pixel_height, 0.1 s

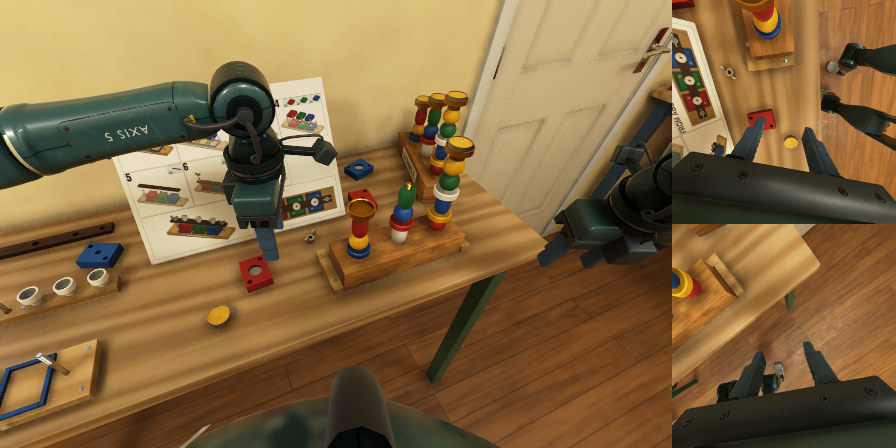R 343 361 296, 2 97 25, 100 0 -5, 53. L -94 344 325, 2 100 0, 2 0 -100, 53. Base. Camera 504, 0 70 72, 100 0 0

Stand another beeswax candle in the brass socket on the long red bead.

R567258142 L257249142499467500500 B500500500
